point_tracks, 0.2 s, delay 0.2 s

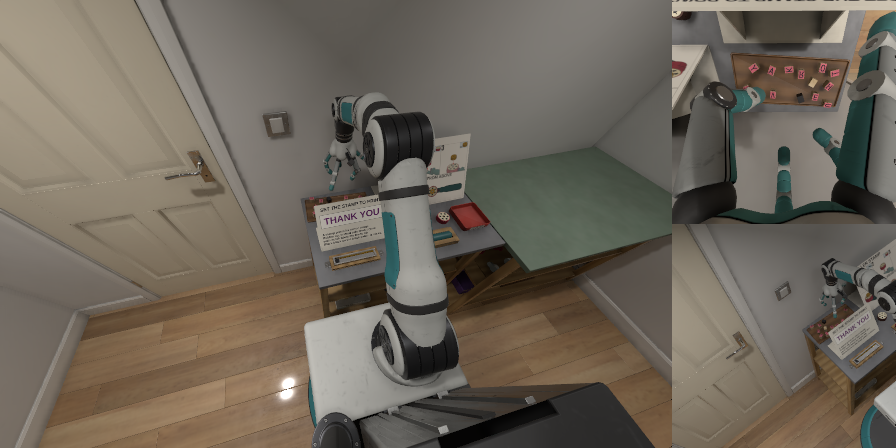R 27 -212 908, 0 60 80, -76 -52 39, 80, tips 0 -48 147, 111 -36 131, 28 39 146, -28 39 146, -111 -36 131. Base. Camera 818, 0 -60 -80
0: (342.6, 144.7, 0.812)
1: (351.4, 176.2, 0.889)
2: (332.3, 165.7, 0.927)
3: (0.000, -0.048, 0.147)
4: (0.111, -0.036, 0.131)
5: (0.028, 0.039, 0.146)
6: (-0.028, 0.039, 0.146)
7: (-0.111, -0.036, 0.131)
base: (0.000, 0.000, 0.000)

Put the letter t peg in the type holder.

0: (337.9, 147.7, 0.808)
1: (343.5, 179.0, 0.885)
2: (331.9, 168.2, 0.924)
3: (0.000, -0.035, 0.146)
4: (0.113, -0.036, 0.129)
5: (0.021, 0.030, 0.146)
6: (-0.021, 0.030, 0.146)
7: (-0.112, -0.037, 0.129)
